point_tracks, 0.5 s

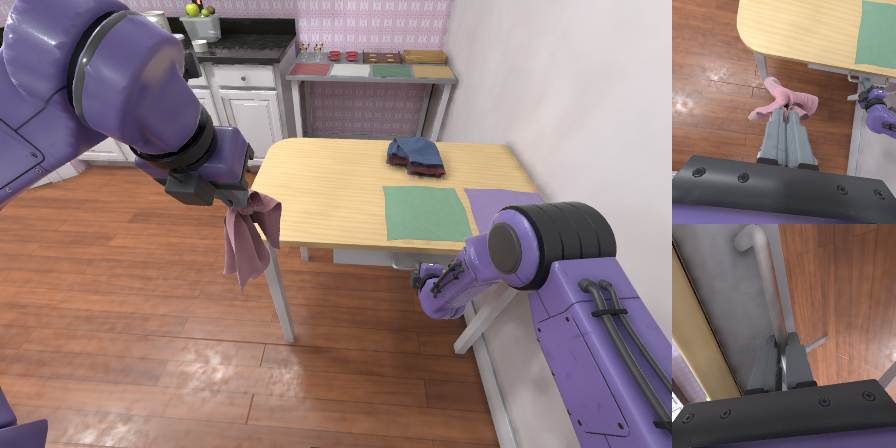R 248 133 813, 7 -17 98, -4 98 17, 12. L -138 -40 379, 4 29 96, 100 6 -6, 5. Base. Head 5 45. Camera 1389, 0 -71 -71
0: (430.6, 283.7, 0.695)
1: (419.9, 262.9, 0.810)
2: (419.0, 273.3, 0.816)
10: (185.7, 144.8, 0.264)
11: (243.3, 194.5, 0.378)
12: (225.5, 193.5, 0.379)
base: (0.000, 0.000, 0.000)
head: (0.088, 0.786)

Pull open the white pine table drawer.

0: (432.9, 295.3, 0.670)
1: (421.4, 274.0, 0.786)
2: (420.7, 280.6, 0.790)
10: (184.9, 145.0, 0.263)
11: (243.6, 194.8, 0.377)
12: (224.4, 193.6, 0.379)
base: (0.000, 0.000, 0.001)
head: (0.089, 0.786)
